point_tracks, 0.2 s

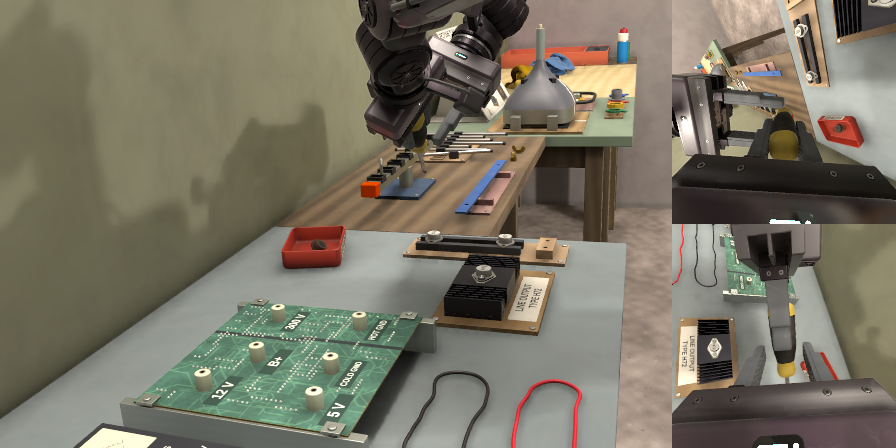R 116 -132 997, -54 82 -19, -82 -47 32, 48. L 104 -126 974, 20 30 93, -54 83 -15, 29. Base. Camera 397, -8 -95 -30
0: (465.4, 56.8, 1.019)
1: (442.2, 136.4, 0.986)
2: (399.0, 114.9, 1.008)
10: (402.5, 84.7, 0.862)
11: (403.5, 142.7, 0.971)
12: (422.8, 112.6, 0.978)
base: (0.000, 0.000, 0.000)

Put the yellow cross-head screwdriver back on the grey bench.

0: (462.7, 61.0, 1.019)
1: (439.1, 140.7, 0.985)
2: (396.0, 119.0, 1.007)
10: (403.0, 84.3, 0.862)
11: (409.6, 133.3, 0.973)
12: (417.6, 120.9, 0.976)
